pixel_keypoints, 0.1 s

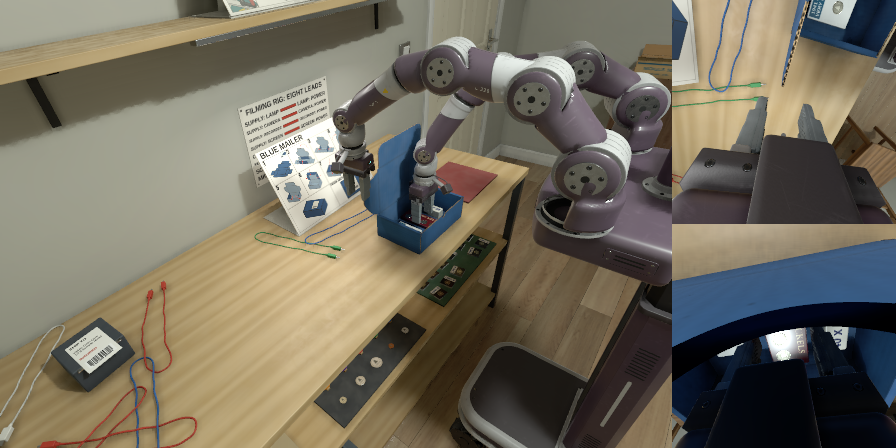R 284 -33 1226, 9 81 58, 67 -48 56, 61. L 62 -89 1041, 14 76 63, 77 32 -55, 40. Base. Camera 751, -9 -81 -58

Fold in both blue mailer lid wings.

R587414474579472475592455476 L514393503527454502511444504 B500500500
